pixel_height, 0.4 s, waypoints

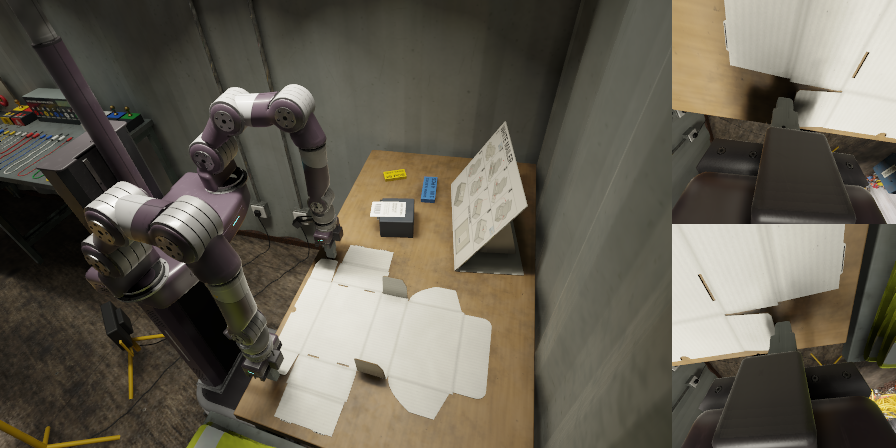R -275 892 443, 0 100 0, -34 0 -94, 0. L -131 891 833, -1 100 0, -34 0 -94, 0. Base. Camera 928, -9 67 73, 99 13 0

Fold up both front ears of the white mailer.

R272380018500500500501 L332254018 B500500500
